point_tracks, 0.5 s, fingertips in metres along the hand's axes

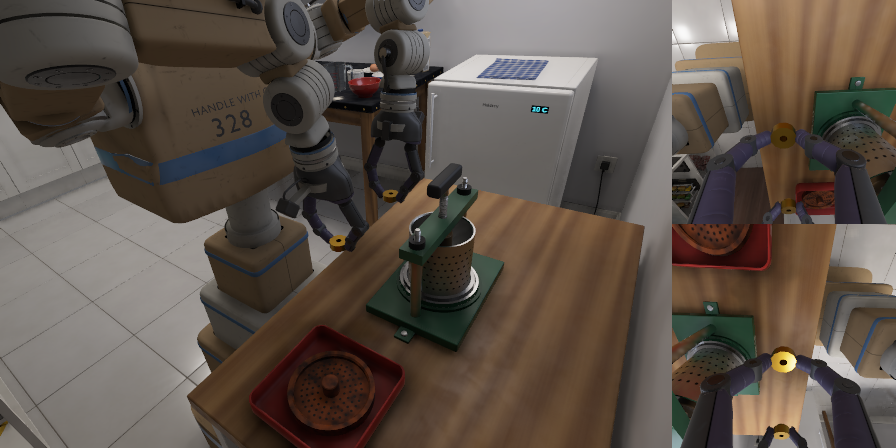R 4 24 605, 20 74 65, -80 -26 54, 23, tips 0 -21 145, 0 19 146. L 101 -58 713, -1 91 42, 80 26 -54, 23, tips 0 20 145, 0 -20 146. Base. Camera 459, -9 -83 -54
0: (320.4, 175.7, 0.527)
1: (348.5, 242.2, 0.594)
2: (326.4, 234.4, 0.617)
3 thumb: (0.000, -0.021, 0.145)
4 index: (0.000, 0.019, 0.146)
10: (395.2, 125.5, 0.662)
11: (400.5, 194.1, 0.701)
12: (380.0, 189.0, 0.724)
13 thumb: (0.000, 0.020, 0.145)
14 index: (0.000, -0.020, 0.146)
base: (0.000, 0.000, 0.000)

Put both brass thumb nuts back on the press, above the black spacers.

0: (342.5, 110.5, 0.451)
1: (366.9, 194.0, 0.521)
2: (349.6, 189.3, 0.536)
3 thumb: (0.000, -0.006, 0.140)
4 index: (0.000, -0.004, 0.137)
10: (421.1, 68.4, 0.585)
11: (421.0, 148.2, 0.628)
12: (405.4, 145.5, 0.644)
13 thumb: (0.000, 0.004, 0.140)
14 index: (0.000, 0.003, 0.137)
